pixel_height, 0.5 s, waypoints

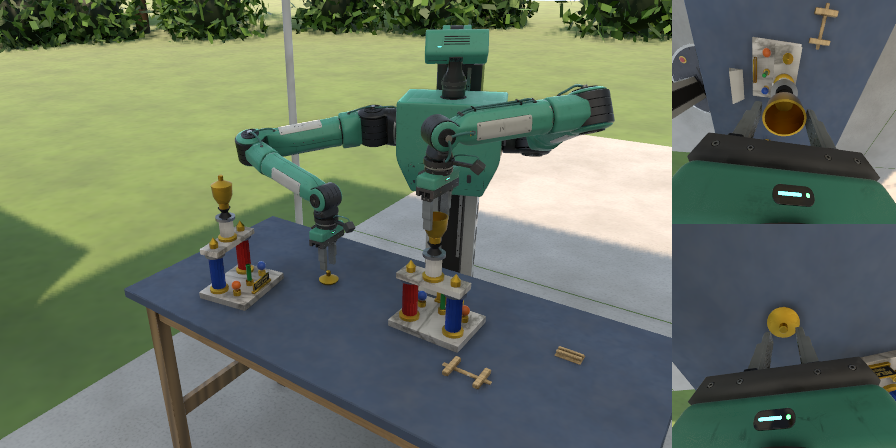R -47 806 1492, 0 100 0, -56 -1 -83, 34. L 219 557 1230, 0 100 0, -65 0 -76, 64. Base. Camera 869, -1 42 91, 100 3 0

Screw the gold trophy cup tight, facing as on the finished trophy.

R327262063 L435218313500572500491 B500500500
